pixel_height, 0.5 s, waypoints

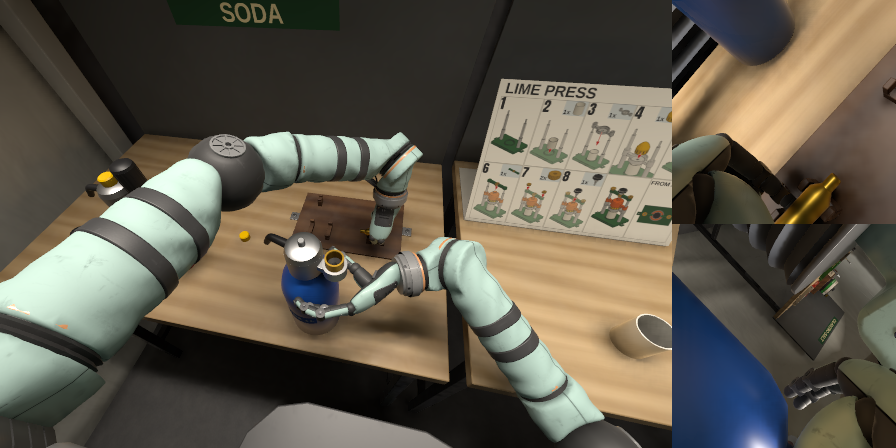R -38 385 203, -89 2 45, -45 -1 -89, 81, tips 12 -10 103, 18 89 104, 3 89 105. L 78 524 383, 8 91 40, 19 -40 89, 6, tips 13 -25 104, 13 -50 105, 6 -37 53. Base. Head 12 43. Camera 558, -3 78 62, 100 3 0

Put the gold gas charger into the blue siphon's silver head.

R353247265465520460500t500500500i500500500m500500500 L377233034500500500494t501489497i502511496m500500500 B500500500 E499500
